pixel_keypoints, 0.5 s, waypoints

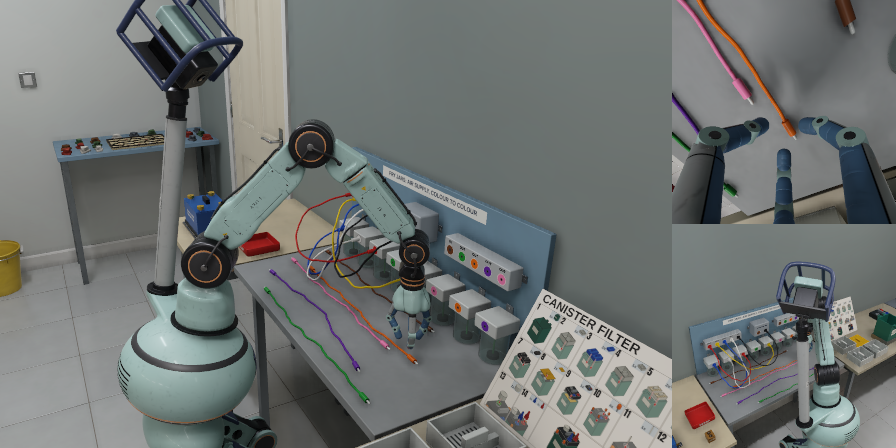R 187 289 1472, 0 93 38, 85 20 -49, 40, tips 0 -28 147, 24 14 147, -25 14 147. Base. Camera 871, 0 -93 -37

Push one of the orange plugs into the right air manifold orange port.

R574615504562673502580681505t500503500i497499500m503499500 B500500500
